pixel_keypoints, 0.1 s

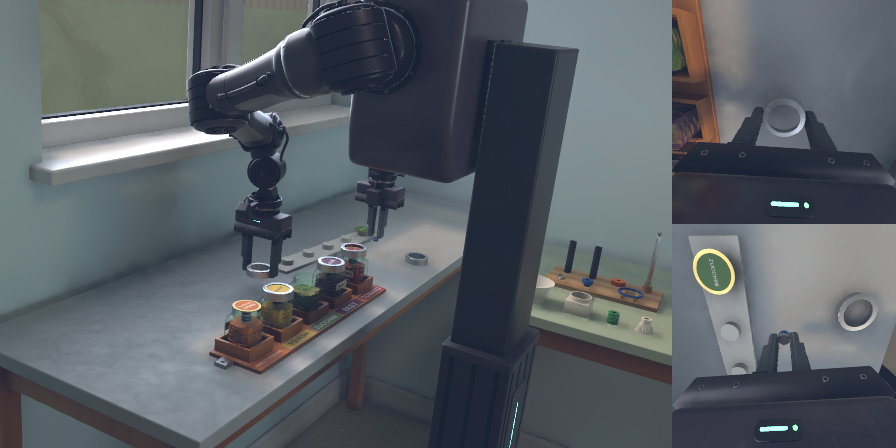R 97 20 1838, -10 95 30, 86 23 -45, 15. L -157 90 1552, -9 95 29, -88 -22 42, 55. Base. Camera 1421, 9 -95 -29

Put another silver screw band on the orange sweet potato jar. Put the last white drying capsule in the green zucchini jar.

R539431472529502472539506473 L427471465409551462437561468 B500500500
